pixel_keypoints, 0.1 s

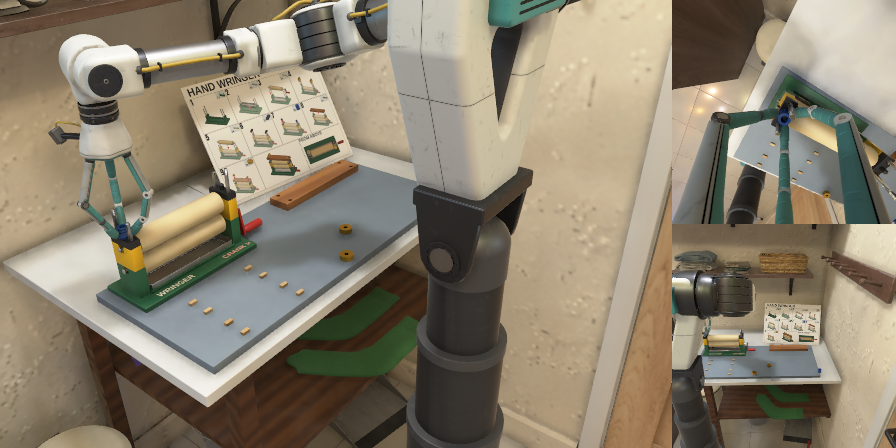R -373 7 1107, 1 86 50, 62 -40 68, 21, tips 0 -17 199, 15 9 199, -14 9 199. Base. Camera 706, -3 -87 -49

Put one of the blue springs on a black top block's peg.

R275412500277513498298497501t500499500i501501500m498500500 B500500500
